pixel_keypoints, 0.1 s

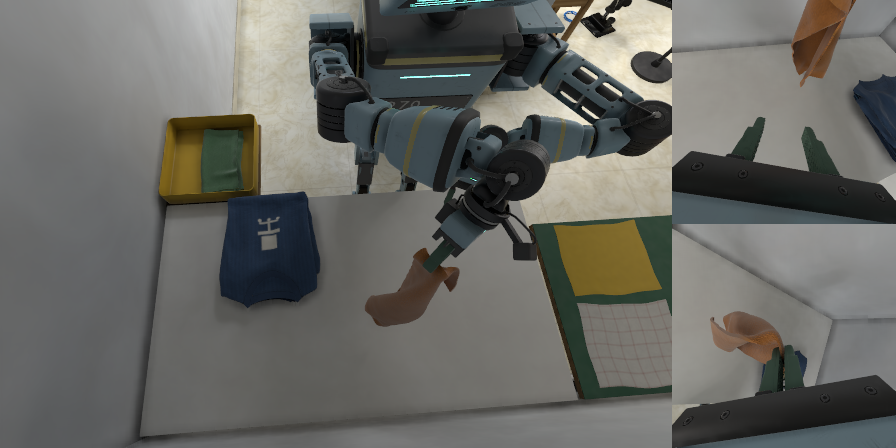R 169 68 574, -36 68 64, -66 30 -69, 4. L 328 -29 903, -27 87 42, -92 -36 15, 52. Base. Camera 1114, 1 -35 -94

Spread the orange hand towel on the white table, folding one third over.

R641498534601559533596564541 L627425510598482498624493501
